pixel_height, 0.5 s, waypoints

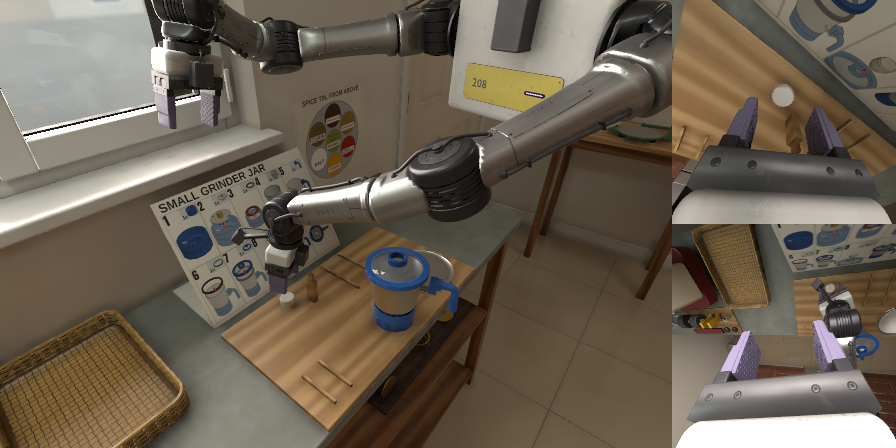R -253 185 640, -17 98 -12, 63 20 75, 66. L -132 550 659, -14 99 5, 27 -1 96, 60. Base. Camera 645, -2 53 85, 100 3 0

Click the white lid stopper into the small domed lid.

R188117460500500500499 L286294038499500500500 B500500500
